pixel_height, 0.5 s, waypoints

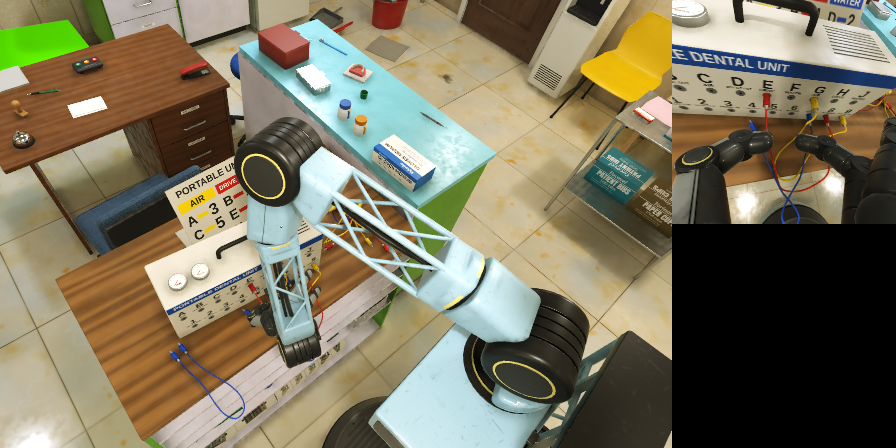R -71 1137 552, -28 66 70, 86 -15 49, 25, tips 0 -25 158, 30 125 157, 0 23 160, -30 124 157. Base. Camera 1303, 8 80 59, 100 -9 0

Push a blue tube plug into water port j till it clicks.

R248314164496504497499t500499500i500500500m500501500r500501500 B500500500
